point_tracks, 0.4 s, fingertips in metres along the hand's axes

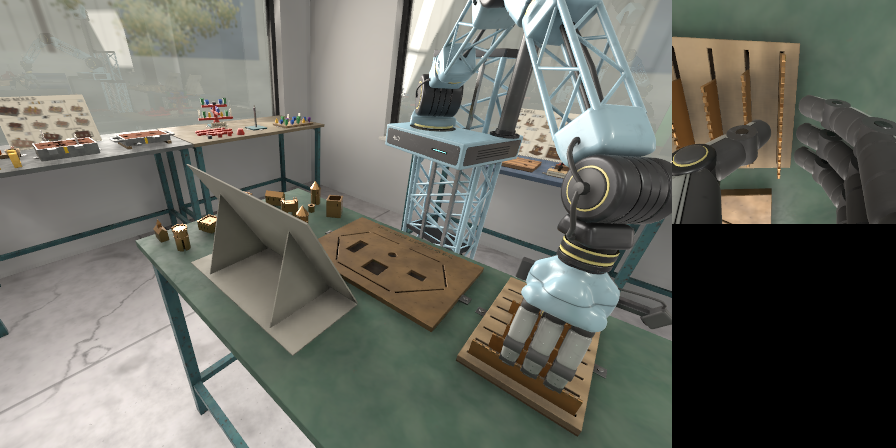R 317 210 480, -8 90 42, -68 26 -68, 25, tips 0 -26 175, 30 23 178, 0 23 178, -30 23 178. Base. Camera 483, 3 -88 -47
0: (564.5, 294.2, 0.429)
1: (537.8, 347.2, 0.495)
2: (531.2, 363.3, 0.464)
3 thumb: (0.000, -0.026, 0.175)
4 index: (0.030, 0.023, 0.178)
5 middle: (0.000, 0.023, 0.178)
6 ring: (-0.030, 0.023, 0.178)
base: (0.000, 0.000, 0.000)

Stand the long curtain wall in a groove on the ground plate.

0: (559.3, 307.0, 0.440)
1: (533.2, 358.8, 0.503)
2: (528.1, 371.8, 0.478)
3 thumb: (0.000, -0.022, 0.175)
4 index: (0.030, 0.017, 0.178)
5 middle: (0.000, 0.017, 0.178)
6 ring: (-0.030, 0.017, 0.178)
